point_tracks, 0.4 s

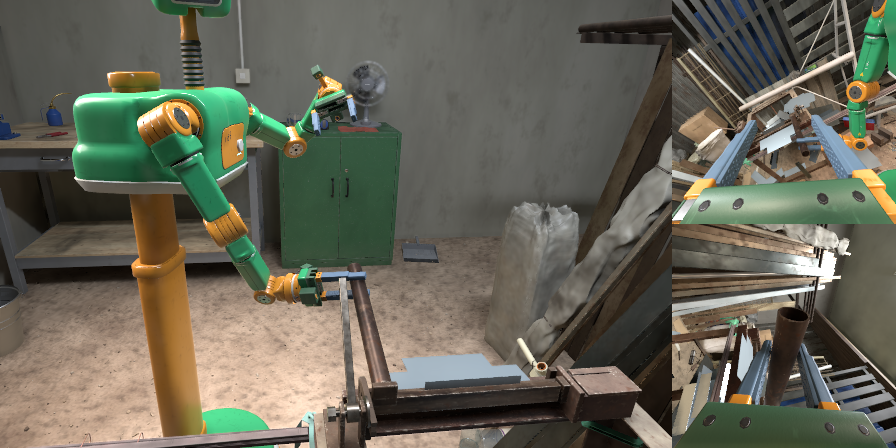R 58 133 940, 96 -9 -26, -21 -86 -47, 36. L -2 -236 1014, 7 61 -79, -93 33 17, 80. Camera 554, 2 -93 -36
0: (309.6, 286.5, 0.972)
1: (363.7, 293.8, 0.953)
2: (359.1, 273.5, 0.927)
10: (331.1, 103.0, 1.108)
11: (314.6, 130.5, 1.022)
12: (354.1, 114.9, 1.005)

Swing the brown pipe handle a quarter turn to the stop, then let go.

0: (309.8, 290.5, 0.972)
1: (365.0, 306.8, 0.963)
2: (358.6, 272.0, 0.918)
10: (334.6, 103.9, 1.106)
11: (318.2, 131.7, 1.020)
12: (357.9, 116.5, 1.003)
